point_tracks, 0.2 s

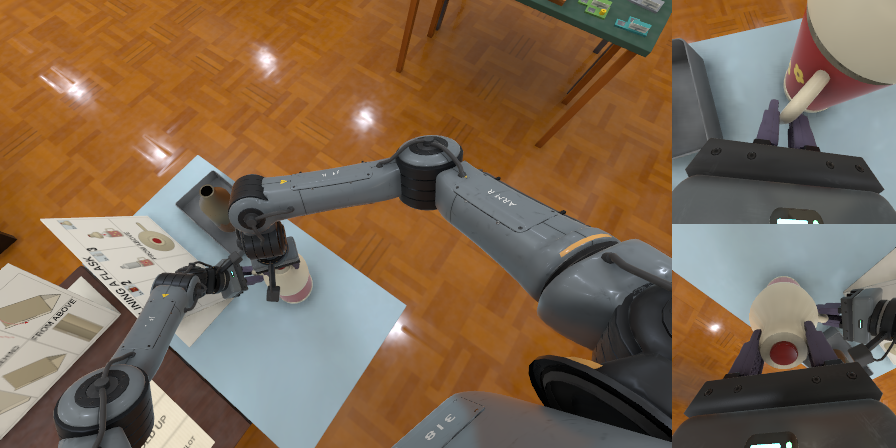R -130 102 764, 0 36 93, -96 26 -11, 56. L -223 147 920, 58 3 81, 41 85 -33, 17. Base. Camera 986, 0 -36 -93
0: (272.0, 251.3, 0.652)
1: (296.4, 261.0, 0.768)
2: (265.7, 269.7, 0.760)
10: (222.0, 278.0, 0.822)
11: (260.2, 279.4, 0.914)
12: (255.9, 267.7, 0.926)
base: (0.000, 0.000, 0.000)

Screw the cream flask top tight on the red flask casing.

0: (272.4, 251.2, 0.654)
1: (298.2, 260.4, 0.770)
2: (263.5, 270.3, 0.761)
10: (222.5, 278.0, 0.822)
11: (259.6, 276.6, 0.916)
12: (257.3, 270.3, 0.923)
